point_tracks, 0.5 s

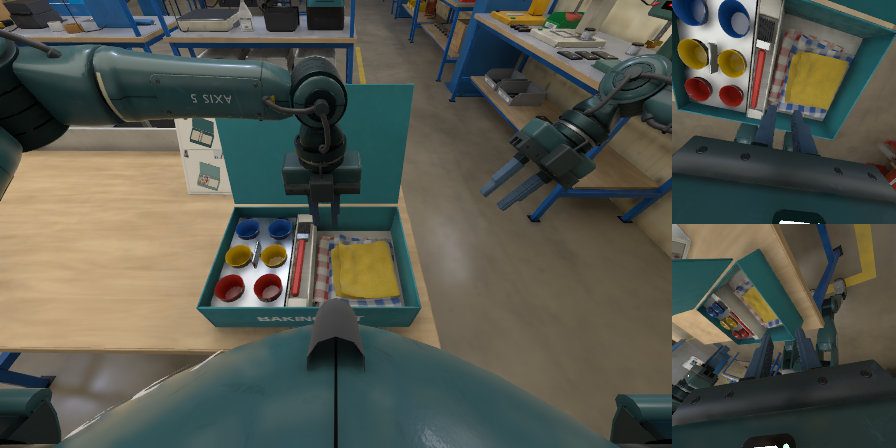R 290 -50 451, -54 65 54, 81 57 13, 32. L -19 -12 443, 1 66 75, 100 -2 0, 21. Base. Head 0 49. Camera 550, 0 -66 -75
0: (564.7, 140.5, 0.386)
1: (485.2, 186.8, 0.447)
2: (506.1, 203.6, 0.454)
10: (320.6, 158.4, 0.354)
11: (336.0, 216.1, 0.443)
12: (312.6, 216.6, 0.443)
base: (0.000, 0.000, 0.000)
head: (0.000, 0.851)

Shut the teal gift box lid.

0: (558.3, 129.5, 0.406)
1: (478.6, 167.7, 0.459)
2: (498.7, 190.4, 0.457)
10: (277.9, 159.8, 0.345)
11: (301.4, 218.4, 0.435)
12: (279.9, 218.8, 0.435)
head: (0.003, 0.851)
